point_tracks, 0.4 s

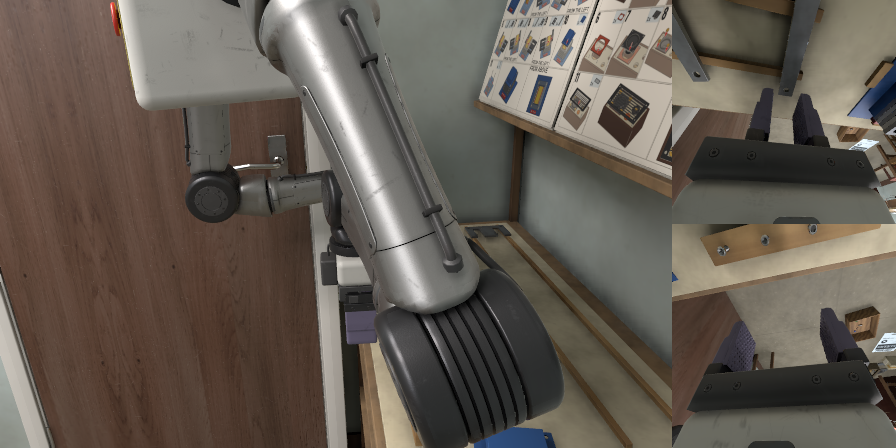R 32 127 703, 5 94 34, 2 34 -94, 77. L 95 69 1094, 6 94 34, 3 34 -94, 26. Base. Camera 489, -5 -94 -34
0: (355.0, 234.0, 0.661)
1: (356.4, 298.4, 0.748)
2: (361.1, 335.0, 0.657)
10: (378.0, 201.8, 1.053)
11: (380.7, 259.8, 1.073)
12: (378.4, 251.1, 1.116)
base: (0.000, 0.000, 0.000)

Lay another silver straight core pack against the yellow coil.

0: (355.2, 233.9, 0.661)
1: (356.6, 298.3, 0.748)
2: (361.3, 334.9, 0.657)
10: (378.8, 205.6, 1.055)
11: (381.7, 263.5, 1.075)
12: (379.3, 254.6, 1.118)
